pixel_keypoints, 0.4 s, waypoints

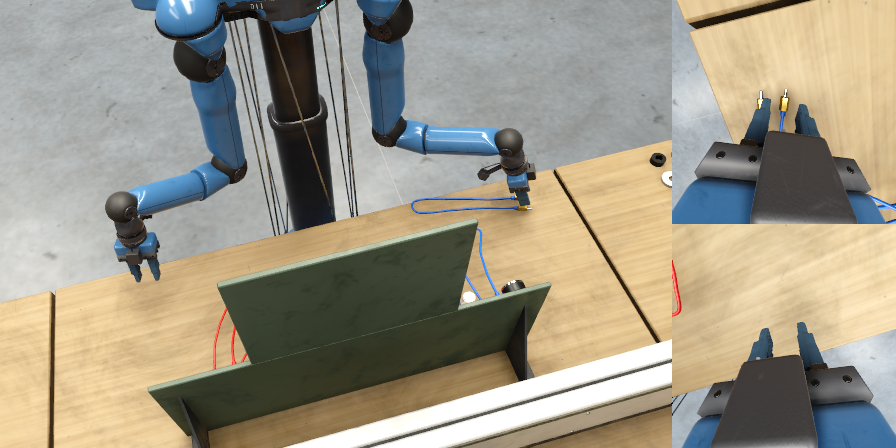R -486 131 1579, 7 76 64, -100 9 0, 37. L 535 -82 1737, 41 57 71, -16 81 -56, 37. Base. Camera 1473, -6 -57 -82

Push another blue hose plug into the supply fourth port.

R299522500 L677418503685468505685449502 B500500500
